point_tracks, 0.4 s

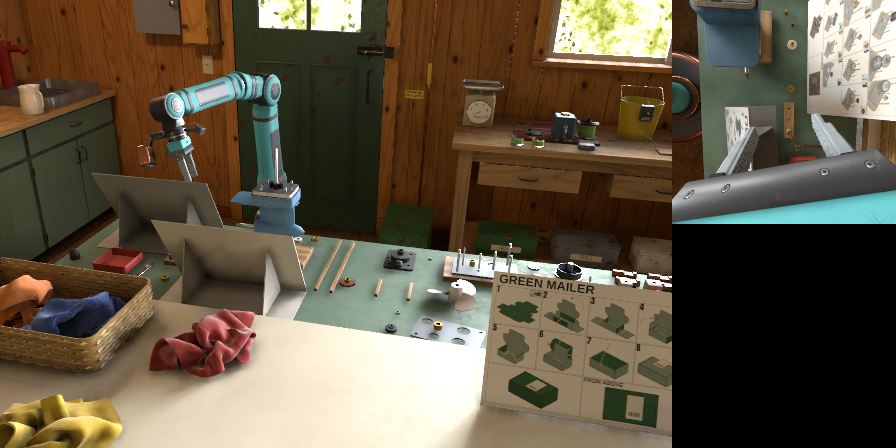R -469 -156 1914, 26 92 27, 0 28 -96, 74. Base. Camera 967, 2 -91 -41
0: (177.1, 138.8, 1.881)
1: (193.0, 171.7, 1.959)
2: (186.2, 177.8, 1.869)
base: (0.000, 0.000, 0.000)

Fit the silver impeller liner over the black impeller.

0: (164.7, 146.5, 1.856)
1: (175.6, 179.4, 1.940)
2: (177.9, 185.4, 1.854)
